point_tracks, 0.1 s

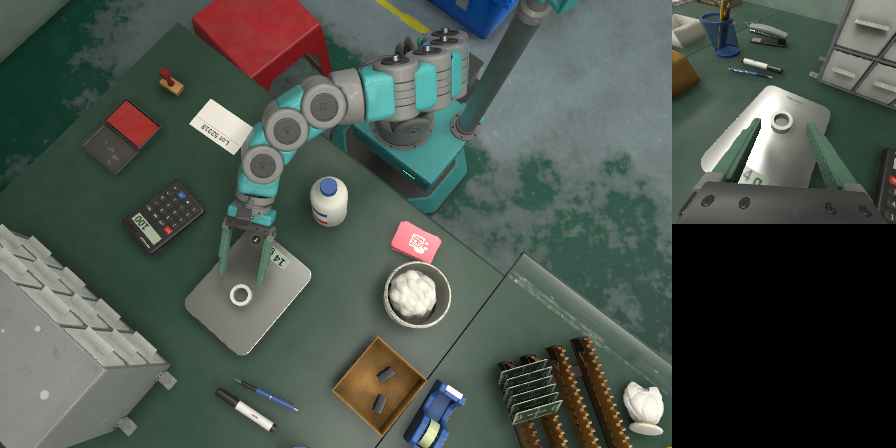R -181 94 992, -22 90 38, -96 -26 7, 66. Camera 1060, 0 -24 -97
0: (250.5, 215.6, 0.946)
1: (261.9, 278.0, 0.989)
2: (219.4, 265.9, 0.995)

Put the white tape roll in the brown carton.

0: (250.3, 219.1, 0.950)
1: (261.8, 281.1, 0.993)
2: (219.4, 269.0, 0.999)
